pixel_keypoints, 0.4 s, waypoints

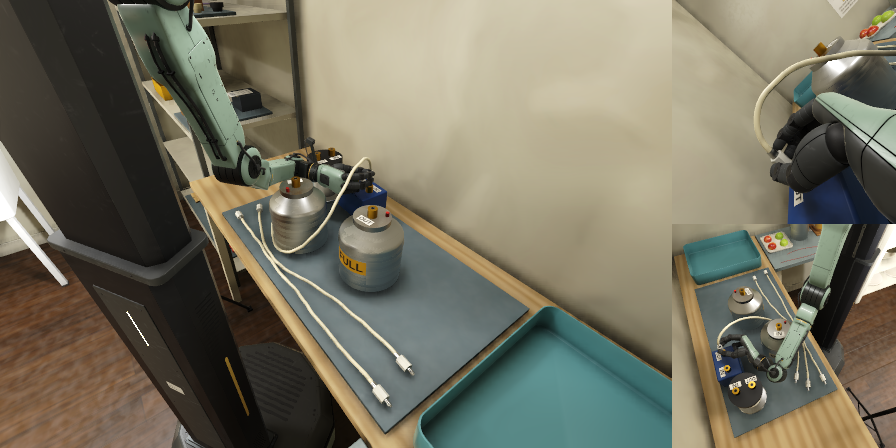R 105 -163 1085, 97 -9 23, 23 58 -78, 16, tips 19 37 148, 31 73 149, 8 72 150, -14 51 67. Base. Camera 712, -2 -79 -61

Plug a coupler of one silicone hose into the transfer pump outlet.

R495428500530424496531428507t503535485i498485495m499482491r501500501 B500500500
